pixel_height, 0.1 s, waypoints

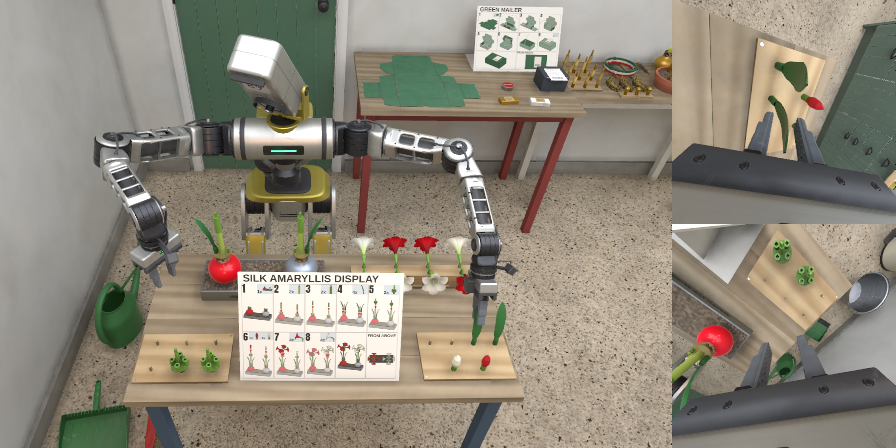R -397 996 859, 0 100 0, -57 0 -82, 36. L 424 1149 867, 1 88 -47, 3 -47 -88, 30. Base. Camera 1254, 2 68 73, 100 -3 0

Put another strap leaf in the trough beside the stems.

R164276259500498500500 L478317106499500499470 B500500500
